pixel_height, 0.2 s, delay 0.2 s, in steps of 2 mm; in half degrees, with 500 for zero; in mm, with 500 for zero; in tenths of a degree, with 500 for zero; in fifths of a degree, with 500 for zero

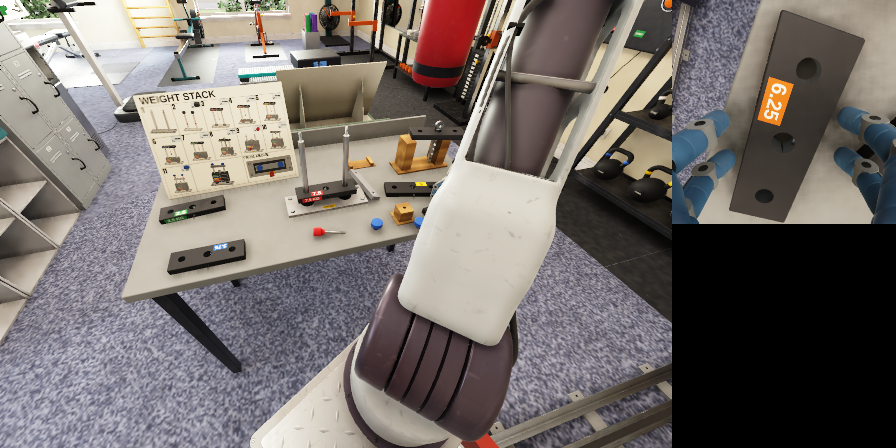R 351 507 565, 0 100 -1, -66 1 75, 84, tips 18 -50 146, 18 50 147, -18 50 147, -18 -50 147. Base. Head -41 46. Camera 1329, 0 72 69, 100 0 0

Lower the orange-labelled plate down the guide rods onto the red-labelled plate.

R452206409500500500491t500506500i500495500m500495500r500505500 B500500500
